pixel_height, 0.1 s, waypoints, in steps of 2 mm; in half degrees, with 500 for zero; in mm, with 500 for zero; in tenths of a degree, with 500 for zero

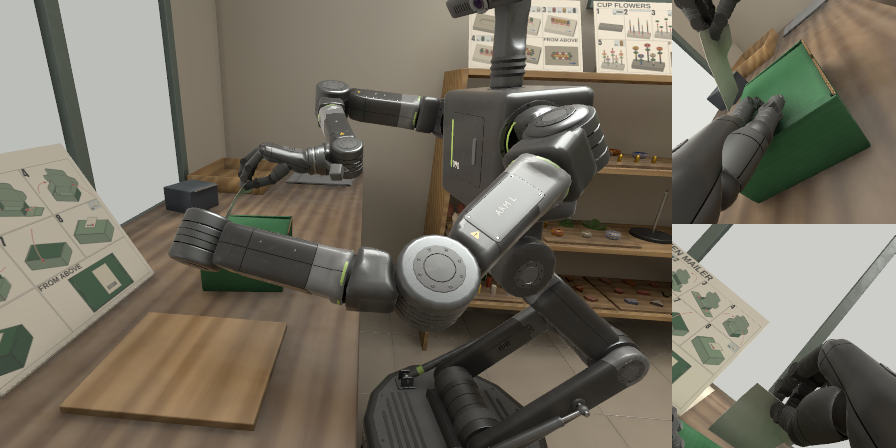R -181 204 762, -73 68 -3, -68 -73 -10, 0, tips 16 44 123, 22 53 125, 3 53 124, -12 45 119, -27 52 109. L -178 357 611, -4 96 29, 13 29 -95, 30, tips 55 -104 74, 27 -143 95, 4 -155 100, -18 -145 96, -40 -122 85. Base. Camera 1167, 1 35 94, 100 -4 0

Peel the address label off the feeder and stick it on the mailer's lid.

R251189475500501500501t502529484i497476487m502491495r500500500l500500500 L234285402498499499485t500500501i500501502m499507508r501504504l500500500 B500500500
